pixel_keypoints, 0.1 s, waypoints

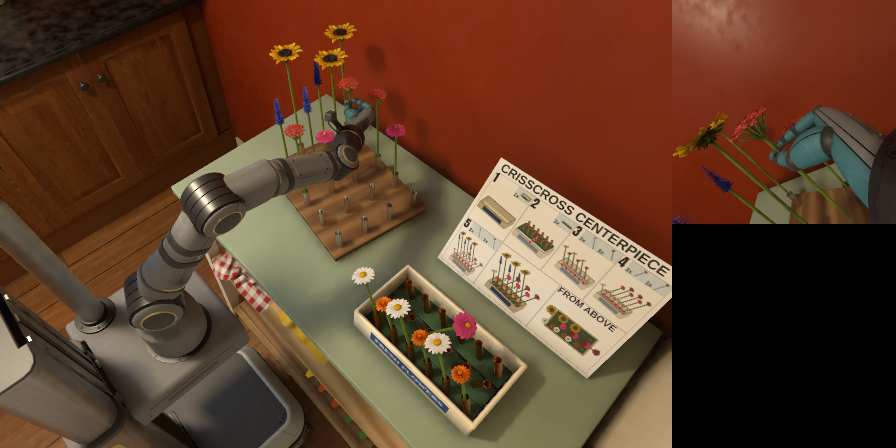R 38 -296 1118, -37 -65 67, 93 -32 19, 0, tips 13 31 104, 14 45 105, 5 37 58. Base. Camera 1017, -1 -58 -81

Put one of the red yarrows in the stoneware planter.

R541354473515317475523314475t501505498i501496499m500500501 B500500500
